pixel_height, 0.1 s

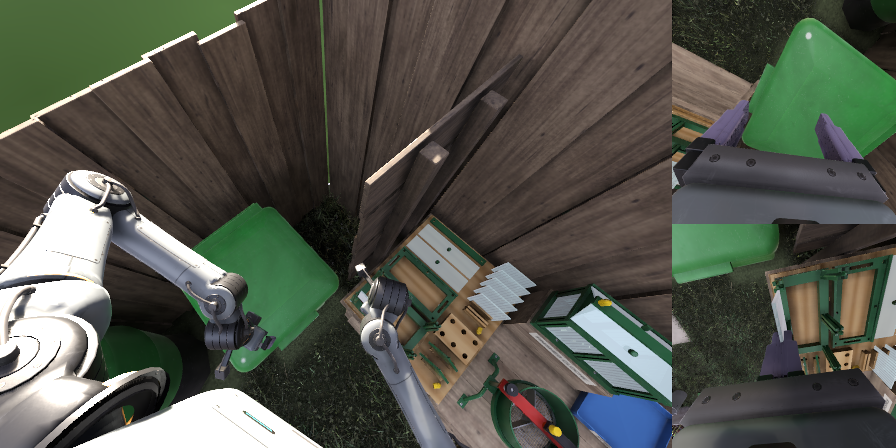R 110 761 75, 0 100 0, 73 0 68, 3. L -226 784 8, 0 100 0, -88 0 48, 94. Base. Camera 1019, 0 92 40, 100 0 0

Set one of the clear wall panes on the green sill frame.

R373305252500500500497 L255331235 B500500500
